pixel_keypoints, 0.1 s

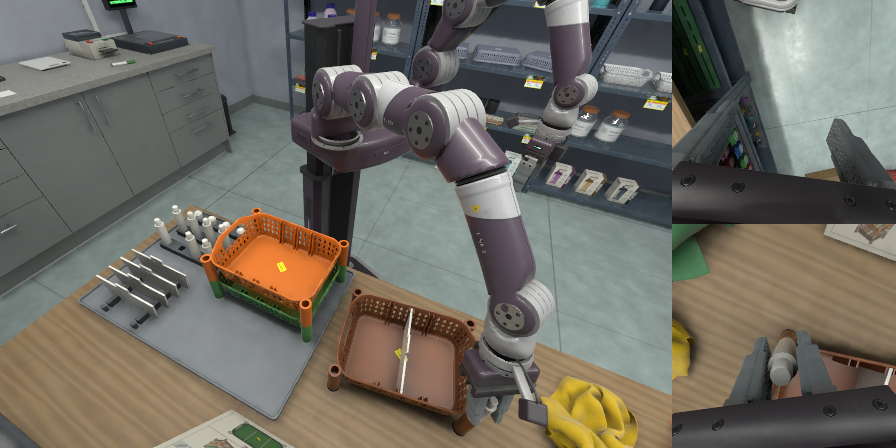R 247 313 500, -1 91 42, -99 3 -10, 28. L 499 -120 792, -5 73 68, 74 -43 51, 94. Base. Camera 680, 5 -73 -68

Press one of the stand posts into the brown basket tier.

R663701500663776501628781498 L710369500695420500677443500 B500500500
